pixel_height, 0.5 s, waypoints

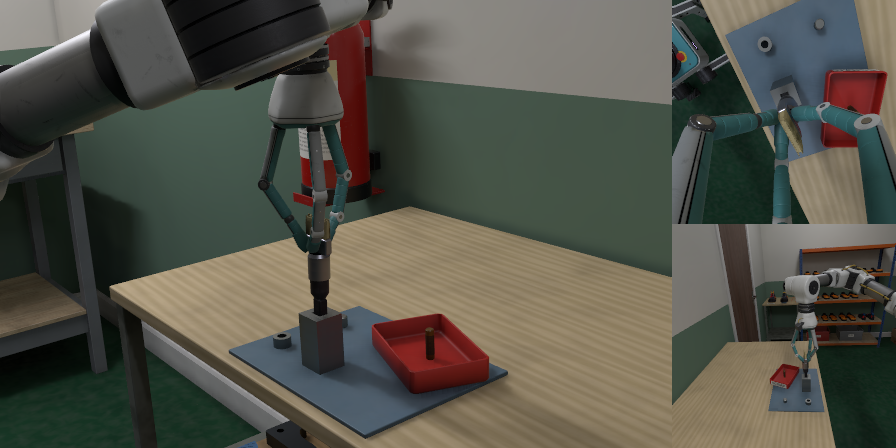R -44 309 973, -1 100 0, 97 1 -26, 6, tips 0 -8 199, 12 7 199, -6 0 198. Base. Camera 476, -2 28 96, 100 5 0

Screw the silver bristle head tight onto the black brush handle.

R314242167499639499494t500514495i483487493m513498496 B500500500
